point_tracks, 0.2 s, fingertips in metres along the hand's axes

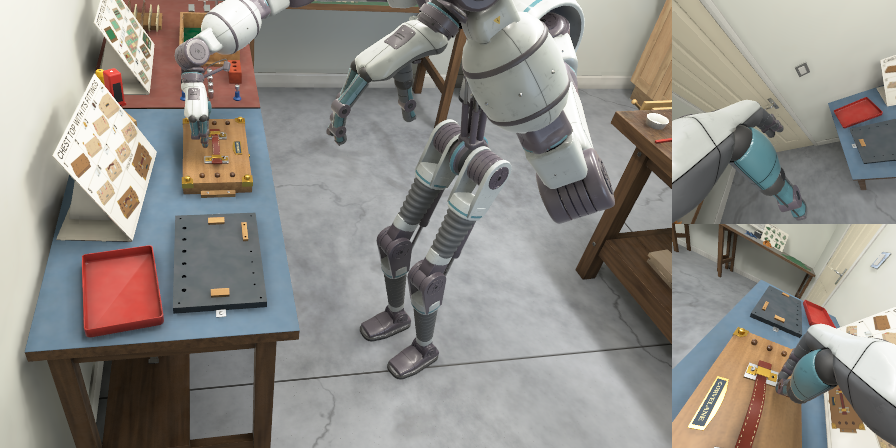R -398 -254 1817, 0 78 62, 2 62 -78, 0, tips 21 49 153, 25 69 155, 9 55 83. L 62 -169 980, -10 76 64, 86 -26 44, 119, tips 21 14 152, 30 -130 154, 6 -130 154. Base. Camera 1906, 10 -76 -64
0: (197.4, 102.8, 1.742)
1: (203.7, 137.2, 1.825)
2: (202.7, 140.6, 1.809)
3 thumb: (0.021, 0.049, 0.153)
4 index: (0.025, 0.069, 0.155)
5 middle: (0.009, 0.055, 0.083)
10: (384.3, 49.6, 0.903)
11: (407.4, 111.8, 1.010)
12: (336.6, 127.4, 0.949)
13 thumb: (0.021, 0.014, 0.152)
14 index: (0.030, -0.130, 0.154)
15 middle: (0.006, -0.130, 0.154)
base: (0.000, 0.000, 0.000)

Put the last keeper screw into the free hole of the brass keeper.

0: (196.4, 100.9, 1.740)
1: (201.3, 135.2, 1.823)
2: (200.1, 138.6, 1.807)
3 thumb: (0.022, 0.054, 0.152)
4 index: (0.025, 0.064, 0.153)
10: (384.3, 49.7, 0.903)
11: (407.4, 111.8, 1.010)
12: (336.5, 127.5, 0.949)
